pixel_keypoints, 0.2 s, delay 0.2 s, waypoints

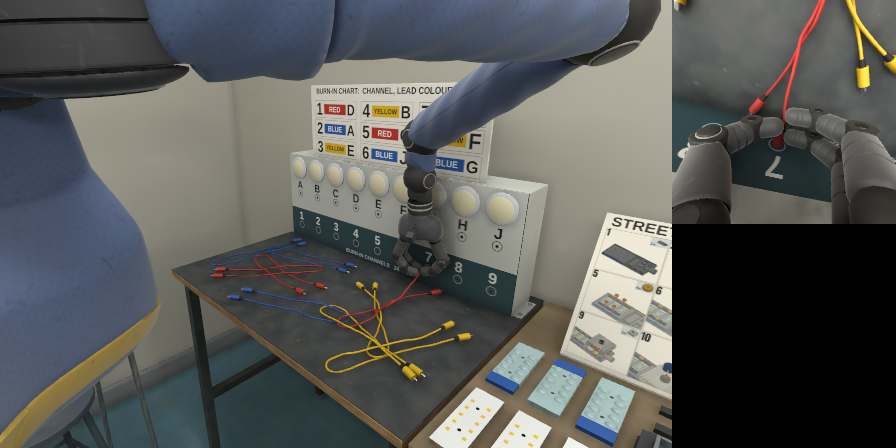R 222 130 1031, 9 91 41, -84 -15 52, 0, tips 0 -12 160, 15 10 159, -15 11 162. Base. Camera 511, -1 -94 -33

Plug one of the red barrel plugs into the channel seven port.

R582511495584573498579571494t500504497i500499499m500494496 B500500500
